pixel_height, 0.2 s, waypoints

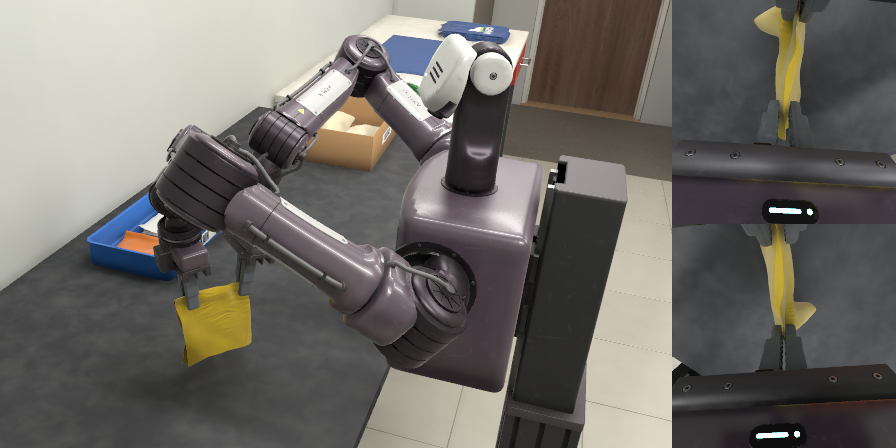R -122 697 1113, -10 99 -4, -52 -2 85, 3. L -206 697 1066, 7 100 7, 52 2 -85, 11. Base. Camera 845, 3 45 89, 100 -6 0

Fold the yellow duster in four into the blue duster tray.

R236278159503487502497 L186292160502487502497 B500500500
